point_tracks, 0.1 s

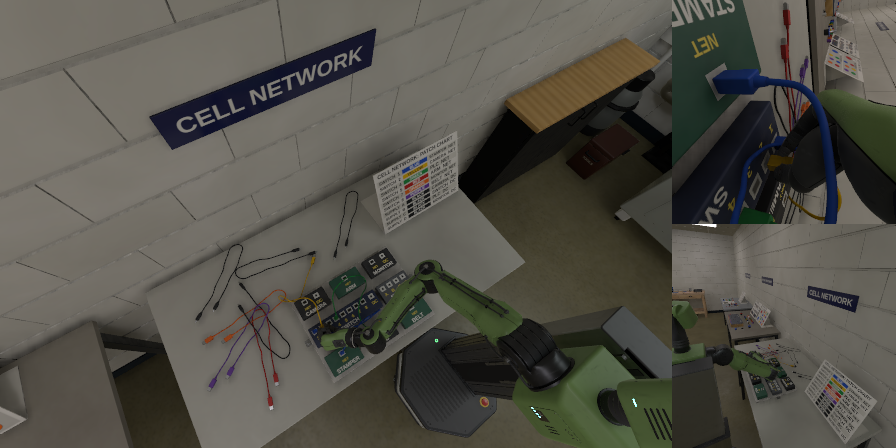R -45 378 1149, -41 -26 87, -83 50 -24, 0, tips 11 37 123, 15 60 126, 7 45 62, -10 43 56. Base. Camera 2116, 2 -42 -91
0: (336.5, 347.5, 1.044)
1: (325.0, 325.7, 1.151)
2: (320.3, 329.0, 1.146)
3: (0.011, 0.037, 0.123)
4: (0.015, 0.060, 0.126)
5: (0.007, 0.045, 0.062)
6: (-0.010, 0.043, 0.056)
base: (0.000, 0.000, 0.000)

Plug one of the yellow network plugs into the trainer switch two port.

0: (336.1, 346.8, 1.051)
1: (325.2, 325.0, 1.158)
2: (320.6, 328.2, 1.154)
3: (0.020, 0.070, 0.108)
4: (0.023, 0.024, 0.107)
5: (0.007, 0.045, 0.063)
